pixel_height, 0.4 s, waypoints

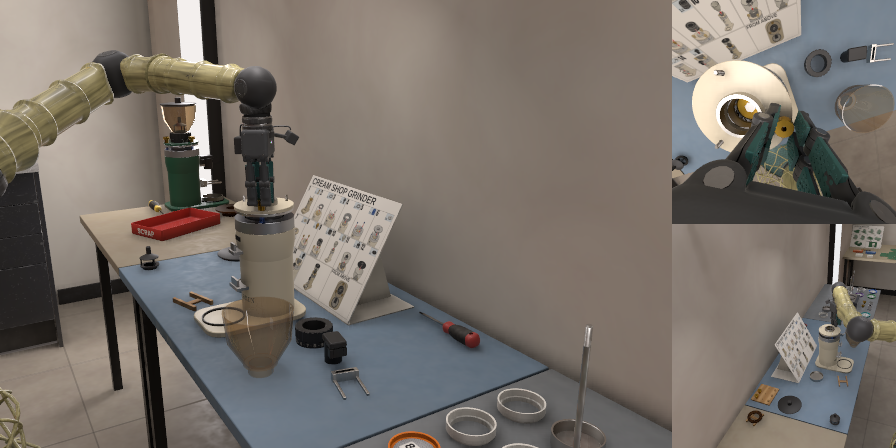R -167 294 1288, 0 100 0, -10 0 -99, 21. Base. Camera 594, 0 27 96, 100 1 0

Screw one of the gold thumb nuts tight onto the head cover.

R260195300501501501513 B500500500
